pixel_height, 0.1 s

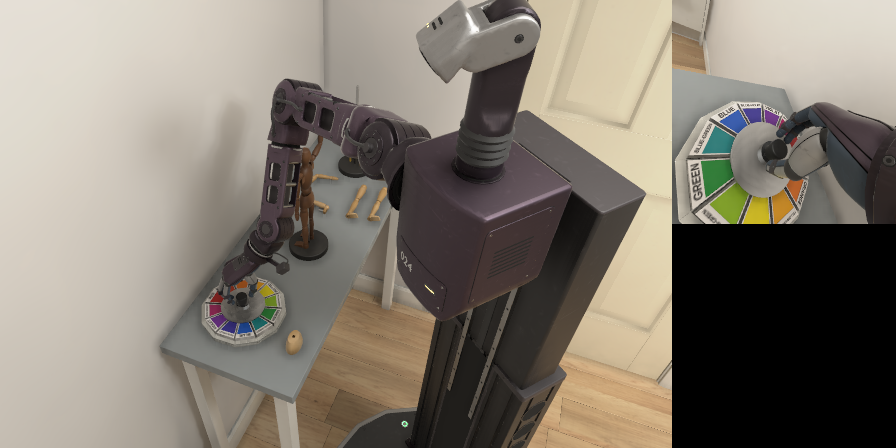R -213 984 794, 0 100 1, -94 0 -33, 33, tips 13 17 105, 20 63 106, 5 62 105, -8 33 50, -18 33 45. Base. Camera 1042, 0 69 72, 100 0 0

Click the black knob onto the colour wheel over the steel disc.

R240292067500500500507t500497500i500502500m500502500r499501504l501499503 B500500500
